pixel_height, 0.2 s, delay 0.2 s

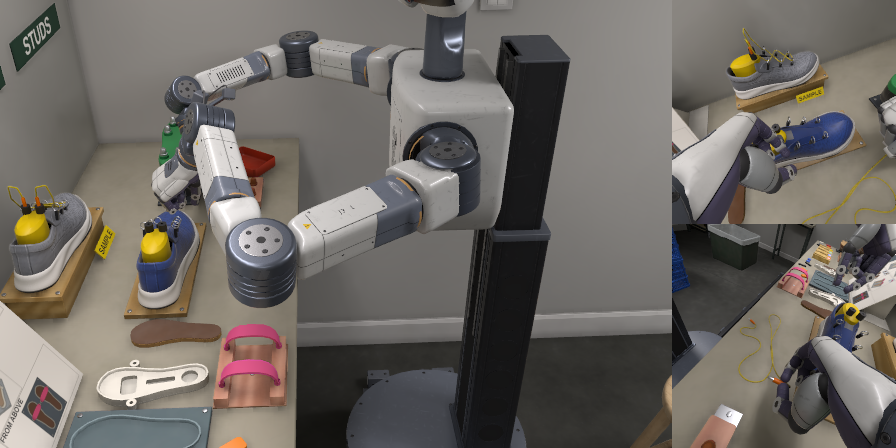R -266 774 1349, 32 95 3, 6 1 -100, 0, tips 18 36 106, 19 53 107, 6 44 65, -10 42 58, -22 41 53. L -296 684 1139, 14 92 37, 98 -19 10, 4, tips 15 -33 124, 16 -60 125, 6 -44 74, -10 -40 66, -22 -39 60. Base. Camera 870, -1 54 84, 100 1 0

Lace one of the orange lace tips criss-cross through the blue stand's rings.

R217182114500537499501t500503499i500497498m500500500r500499501l500500500 L177193193495499497501t500500500i500500501m500500500l500500500 B500500500
